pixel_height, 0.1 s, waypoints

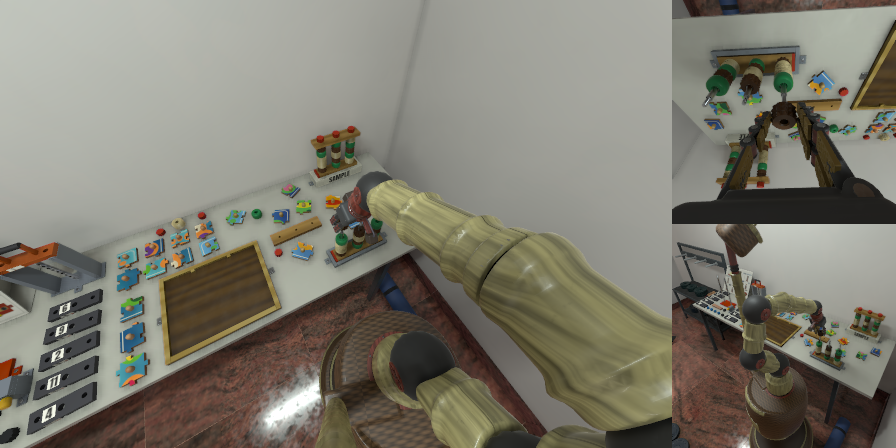R 25 583 401, -19 91 37, -89 0 -46, 42. Base. Head -9 56. Camera 827, 0 83 56, 100 0 0

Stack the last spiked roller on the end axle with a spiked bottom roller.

R343223234500499499492 B500499500 E499500
